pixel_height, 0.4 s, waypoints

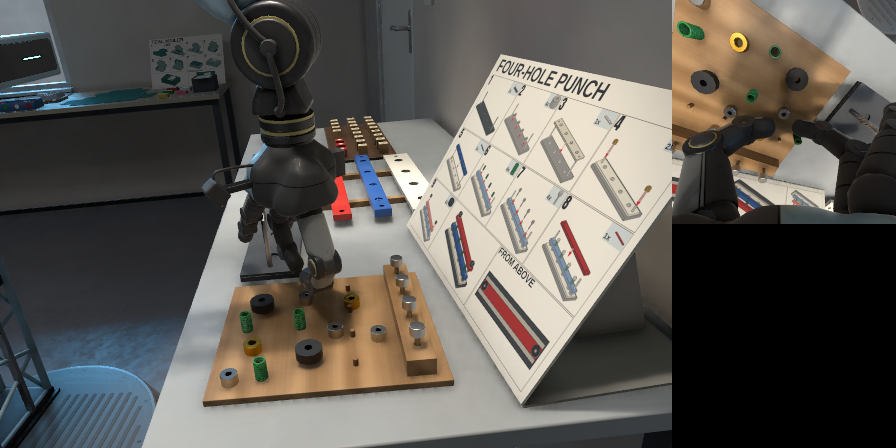R -66 311 556, -2 100 5, -47 -5 88, 20, tips 0 -23 158, 30 125 157, 0 20 160, -30 125 157. Base. Camera 360, -3 40 91, 100 8 0

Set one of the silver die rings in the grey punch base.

R304295018500500500501t500500500i500501500m500500500r500500500 B500500500
